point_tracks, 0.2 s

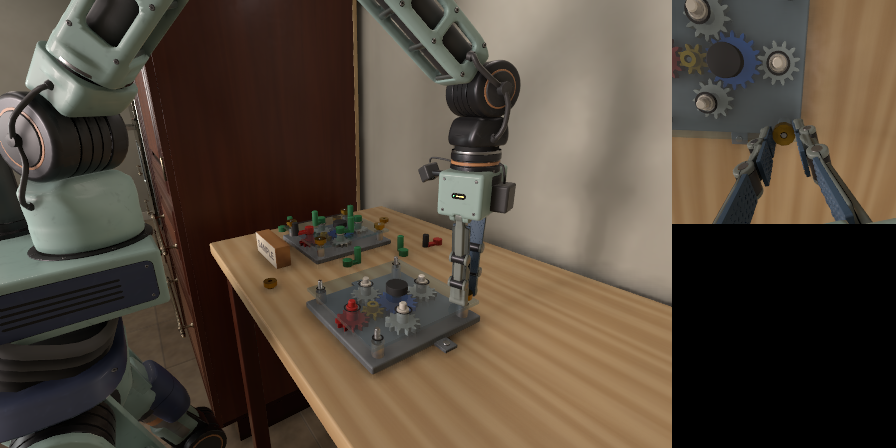R 197 95 529, 4 95 32, 66 -27 70, 25. Base. Camera 332, -4 -95 -32
0: (469.9, 210.2, 0.490)
1: (457.3, 291.1, 0.513)
2: (469.2, 279.5, 0.545)
base: (0.000, 0.000, 0.000)

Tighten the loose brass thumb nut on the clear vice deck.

0: (469.4, 209.7, 0.492)
1: (453.2, 286.7, 0.525)
2: (472.5, 282.2, 0.536)
